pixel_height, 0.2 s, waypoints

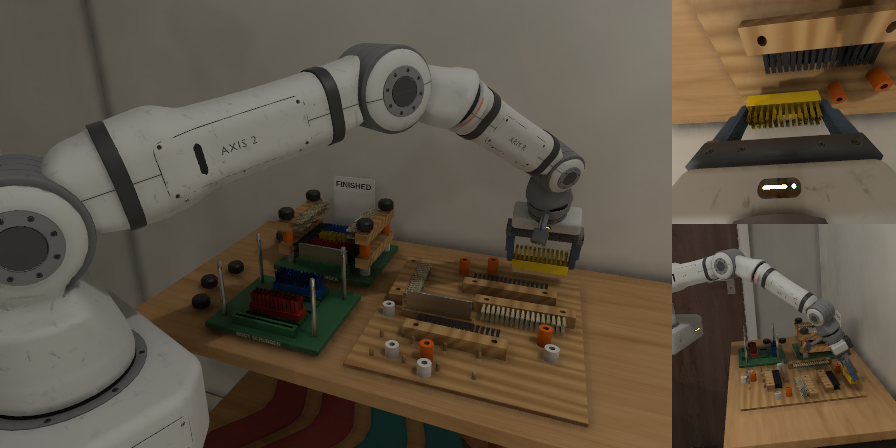R 383 428 859, 16 92 36, -92 0 39, 99. Camera 491, -1 38 93, 100 2 0

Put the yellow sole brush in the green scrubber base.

R517225130500446501490
